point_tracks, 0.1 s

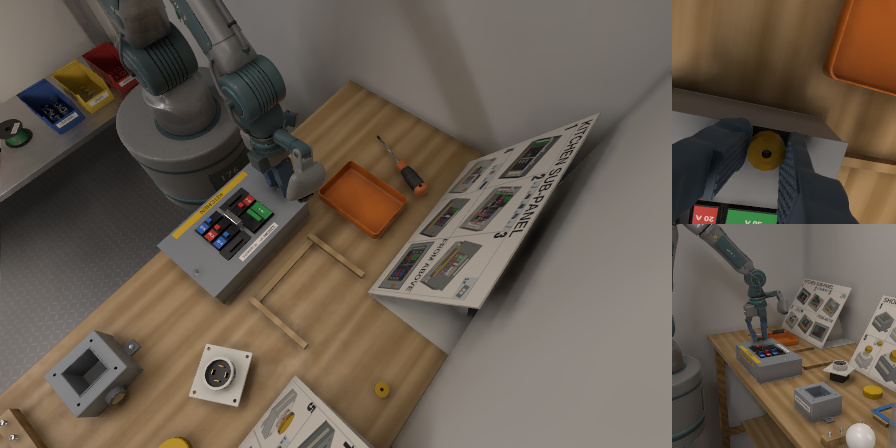R -105 -75 747, 8 51 85, 73 55 -40, 25. Base. Camera 713, -1 -45 -89
0: (271.8, 147.4, 0.644)
1: (278.1, 181.8, 0.756)
2: (292.5, 192.6, 0.738)
base: (0.000, 0.000, 0.000)

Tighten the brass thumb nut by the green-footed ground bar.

0: (271.9, 147.1, 0.645)
1: (281.5, 184.5, 0.751)
2: (284.0, 191.7, 0.741)
